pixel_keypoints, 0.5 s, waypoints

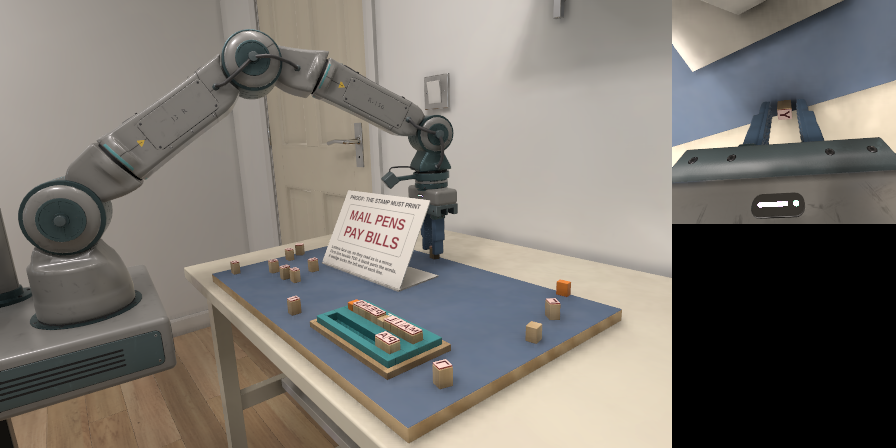R 197 44 893, 7 97 23, -32 -19 93, 29. Base. Camera 299, -7 -97 -22

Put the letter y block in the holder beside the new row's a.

R594435496597523512592521482 B500500500
